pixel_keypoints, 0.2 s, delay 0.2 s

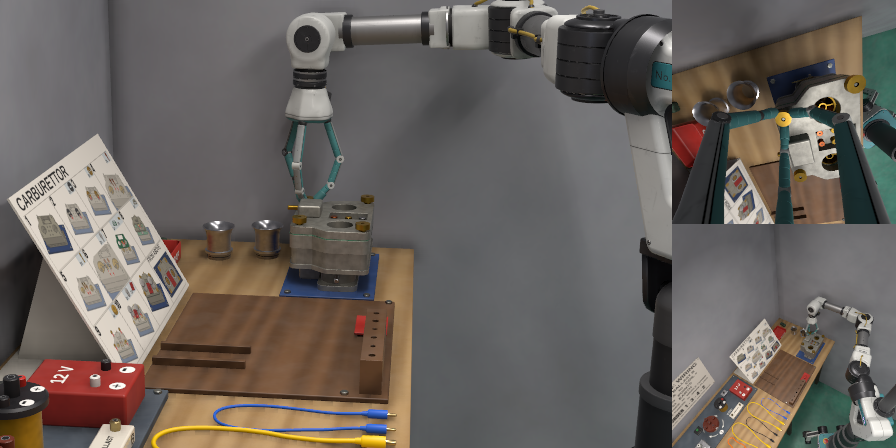R -52 -47 2028, -3 96 28, 65 23 -72, 19, tips 0 -16 199, 13 7 199, -14 9 199. Base. Camera 644, 2 -96 -28

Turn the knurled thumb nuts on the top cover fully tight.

R472363500467457497475462503t500511497i487492495m513491495
